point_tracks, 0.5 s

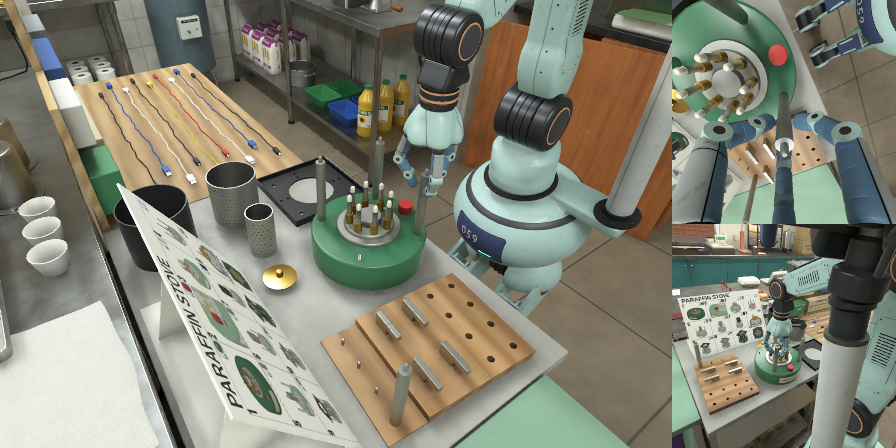R 159 -73 771, 0 77 64, 91 27 -32, 24, tips 0 -20 146, 17 10 146, -17 10 146. Base. Camera 627, 0 -77 -64
0: (433.8, 120.3, 0.694)
1: (412.2, 179.3, 0.778)
2: (436.2, 185.2, 0.764)
3: (0.000, -0.020, 0.146)
4: (0.017, 0.010, 0.146)
5: (-0.017, 0.010, 0.146)
base: (0.000, 0.000, 0.000)

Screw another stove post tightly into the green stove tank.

0: (433.7, 120.1, 0.694)
1: (415.2, 183.9, 0.767)
2: (432.8, 180.5, 0.775)
3: (0.000, -0.016, 0.146)
4: (0.014, 0.008, 0.146)
5: (-0.013, 0.008, 0.146)
